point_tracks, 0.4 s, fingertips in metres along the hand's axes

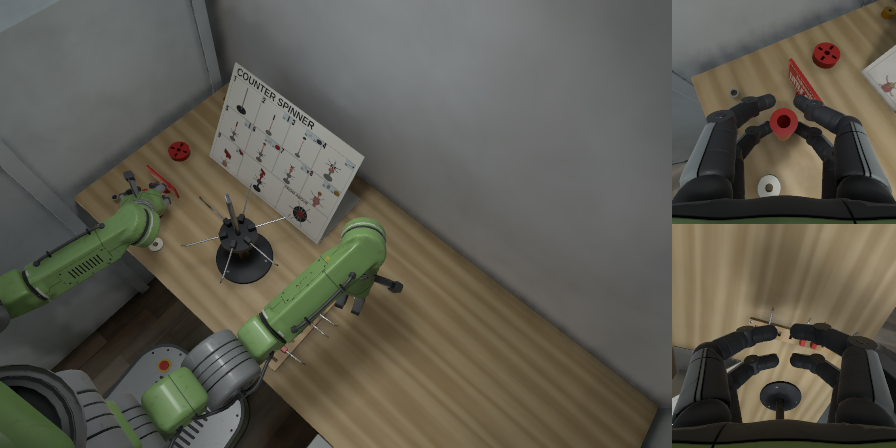R 45 152 987, -1 46 89, -39 82 -43, 11, tips 18 -14 131, 18 14 131, -18 14 130, -18 -14 130. L -483 -75 1126, -30 -31 90, 94 -27 21, 19, tips 18 18 147, 18 -17 146, -18 -20 147, -18 19 147. Base. Camera 1938, 8 -42 -90
0: (358.1, 271.2, 0.880)
1: (357.8, 284.4, 0.993)
2: (352.7, 296.8, 0.980)
3 thumb: (0.018, -0.014, 0.131)
4 index: (0.018, 0.014, 0.131)
5 middle: (-0.018, 0.014, 0.130)
6 ring: (-0.018, -0.014, 0.130)
10: (141.4, 206.9, 1.018)
11: (153.9, 191.8, 1.130)
12: (138.2, 195.8, 1.122)
13 thumb: (0.018, 0.018, 0.147)
14 index: (0.018, -0.017, 0.146)
15 middle: (-0.018, -0.020, 0.147)
16 ring: (-0.018, 0.019, 0.147)
base: (0.000, 0.000, 0.000)

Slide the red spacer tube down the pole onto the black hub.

0: (358.2, 271.2, 0.880)
1: (357.8, 284.5, 0.993)
2: (352.7, 296.7, 0.980)
10: (139.6, 204.2, 1.006)
11: (152.6, 189.2, 1.119)
12: (136.4, 193.2, 1.110)
14 index: (0.018, -0.018, 0.147)
15 middle: (-0.018, -0.017, 0.147)
16 ring: (-0.018, 0.018, 0.147)
